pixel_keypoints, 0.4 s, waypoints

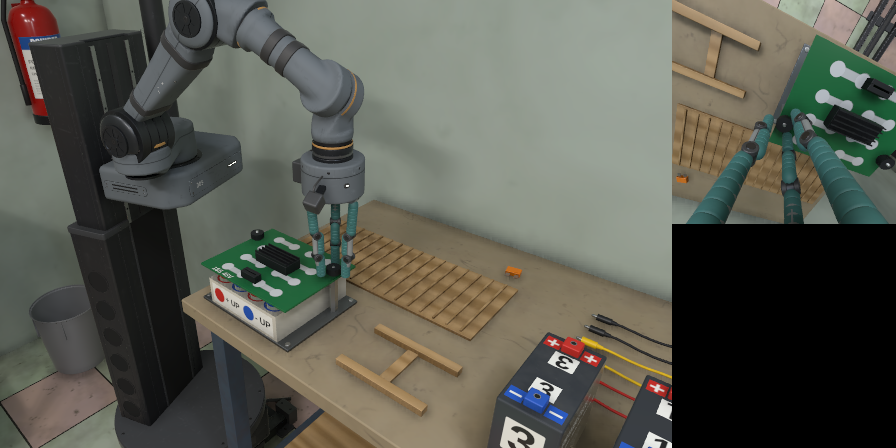R -4 71 874, 1 89 46, -91 20 -37, 33. Base. Camera 563, 0 -89 -46

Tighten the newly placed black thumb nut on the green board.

R496466500506558493487562506 B500500501
